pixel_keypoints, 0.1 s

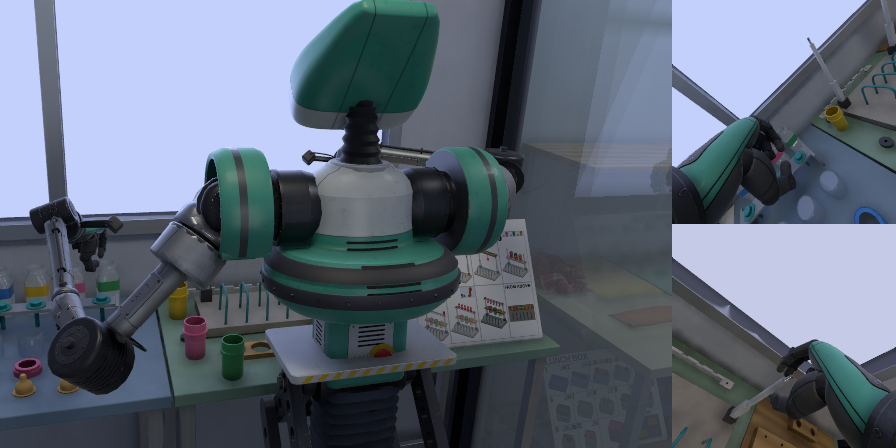R -32 -52 1663, -13 87 48, -32 -49 81, 32, tips 15 24 124, 24 70 125, 6 70 125, -10 40 66, -21 40 59. L -502 83 1368, -6 81 58, -2 58 -81, 6, tips 18 -32 106, 18 -63 108, 7 -43 74, -10 -40 66, -21 -39 60. Base. Camera 724, 6 -95 -31

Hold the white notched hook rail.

R491393496488464498483451494t500501500i500499500m500498500r500500500l500500500 L253488500t500500500i500501500m500500500r500500500l500500500 B500500500
